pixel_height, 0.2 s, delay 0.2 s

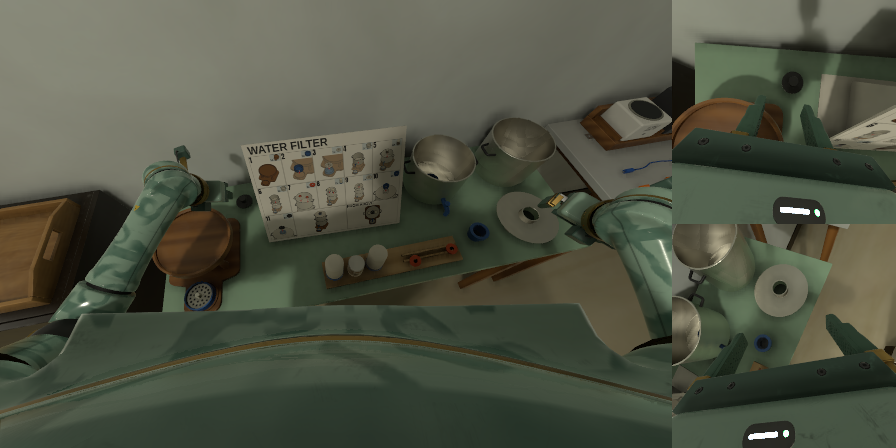R 505 459 241, 42 80 43, 72 -1 -70, 110. L -323 557 368, -6 88 48, 100 4 5, 50. Base. Head -1 63. Camera 707, 0 89 45, 100 0 0

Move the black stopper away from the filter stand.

R571219248 L235191083485512496503 B500500500
